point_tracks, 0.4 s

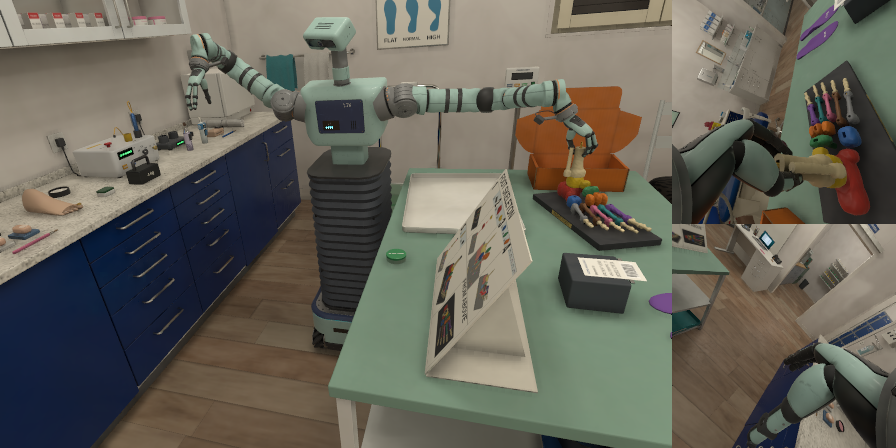R -456 -407 1386, 8 90 44, -27 44 -86, 81, tips 13 -10 103, 18 89 104, 3 90 105. L 756 -222 1269, 25 79 56, -61 -32 73, 20, tips 13 -22 104, 17 -55 105, 3 -55 105. Base. Camera 600, -8 -90 -44
0: (192.3, 65.4, 1.334)
1: (208.4, 100.3, 1.430)
2: (192.2, 105.9, 1.343)
3: (0.013, -0.010, 0.103)
4: (0.018, 0.089, 0.104)
5: (0.003, 0.090, 0.105)
10: (581.4, 115.2, 1.202)
11: (571.6, 150.2, 1.283)
12: (585.1, 152.7, 1.254)
13: (0.013, -0.022, 0.104)
14: (0.017, -0.055, 0.105)
15: (0.003, -0.055, 0.105)
base: (0.000, 0.000, 0.000)

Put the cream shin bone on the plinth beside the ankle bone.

10: (581.3, 115.1, 1.202)
11: (570.1, 149.9, 1.287)
12: (586.6, 152.9, 1.251)
13: (0.013, -0.017, 0.104)
14: (0.016, -0.061, 0.105)
15: (0.002, -0.061, 0.105)
